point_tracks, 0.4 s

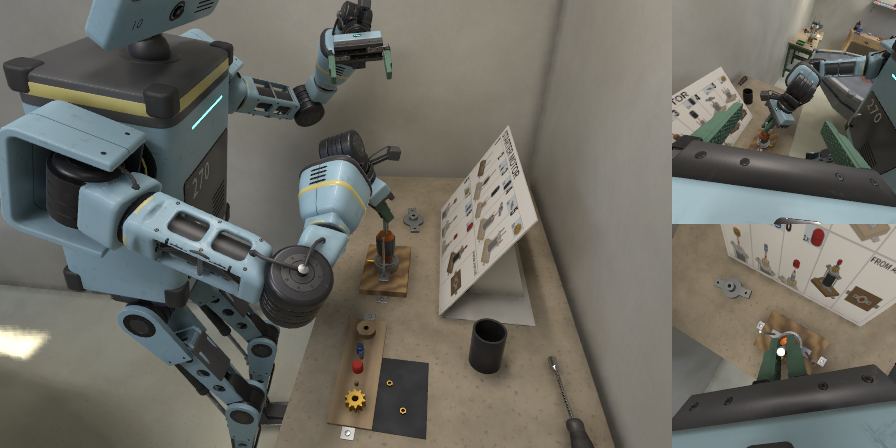R 112 -21 934, 48 57 67, 50 46 -74, 10. L 55 -328 912, 5 85 -53, -100 8 4, 110. Base. Camera 695, -9 -82 -57
0: (361.4, 179.7, 0.854)
1: (380.9, 210.8, 0.945)
2: (388.6, 216.6, 0.923)
10: (356.3, 40.6, 0.976)
11: (330.8, 76.6, 0.914)
12: (389.8, 71.1, 0.909)
base: (0.000, 0.000, 0.000)

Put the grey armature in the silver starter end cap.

0: (361.4, 180.2, 0.855)
1: (378.1, 209.1, 0.954)
2: (391.5, 219.2, 0.916)
10: (356.0, 40.5, 0.976)
11: (330.6, 76.6, 0.914)
12: (389.6, 71.1, 0.909)
